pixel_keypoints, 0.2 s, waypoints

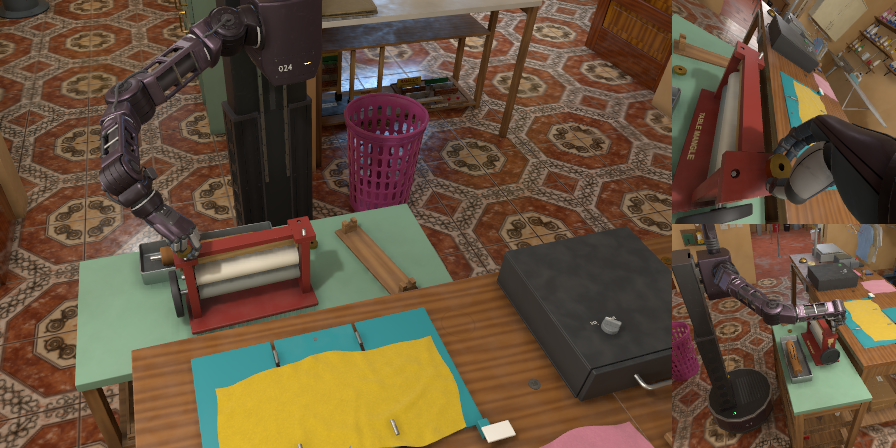R -316 53 1222, -2 75 66, 95 21 -21, 23, tips 12 20 104, 21 56 105, 5 56 105, -8 36 47, -19 36 43. Base. Camera 1080, 2 -75 -66

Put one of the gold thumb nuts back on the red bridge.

R339470500342534499355538501t503522493i498489497m500489496r500499500l500499501 B500500500
